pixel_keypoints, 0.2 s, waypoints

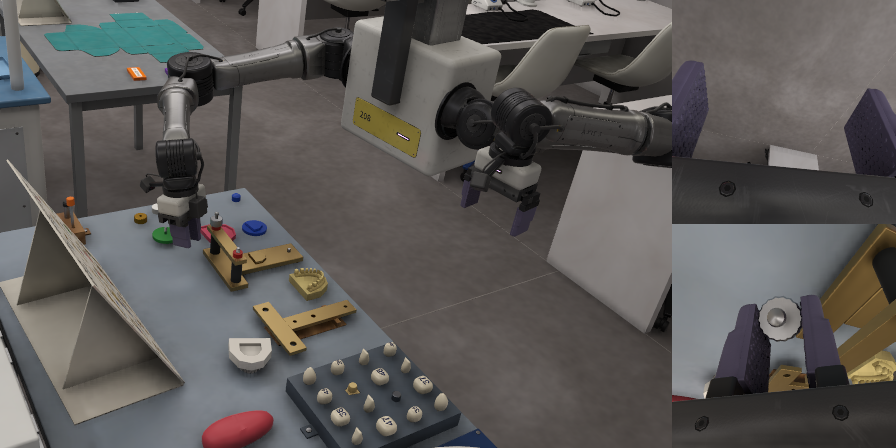R -304 27 1533, 2 89 45, 43 -42 80, 24. L 265 -20 1258, -13 85 52, -67 -46 58, 94. Base. Camera 948, 13 -85 -52

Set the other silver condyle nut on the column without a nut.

R362437488358517499363511486 L674385500 B500500500
